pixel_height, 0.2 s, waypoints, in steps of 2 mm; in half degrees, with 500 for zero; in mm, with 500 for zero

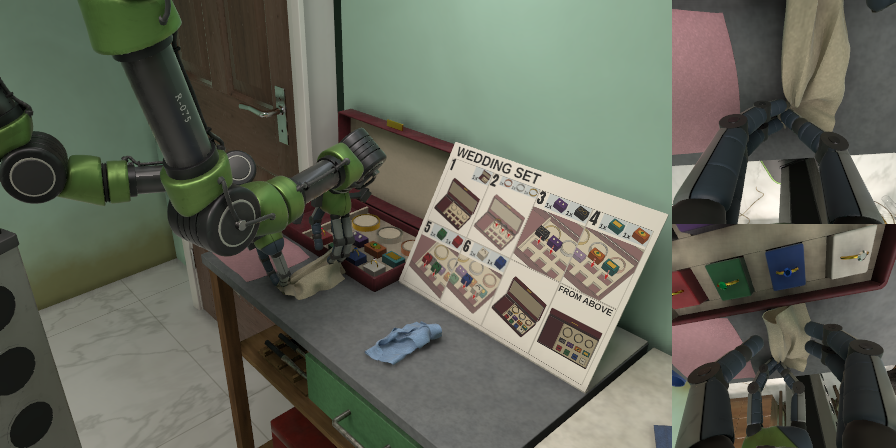R -42 651 1099, -14 99 -9, 55 0 -83, 45, tips 0 -32 146, 12 31 147, -12 31 146. L -136 693 1064, 18 97 14, 48 4 -88, 0, tips 0 5 147, 12 -6 148, -12 -7 148. Camera 1514, -2 47 88, 100 4 0

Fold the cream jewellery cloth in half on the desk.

R327252427502499498499t500500500i500500500m500500500 L281278410500500500501t500481489i500516492m500515493
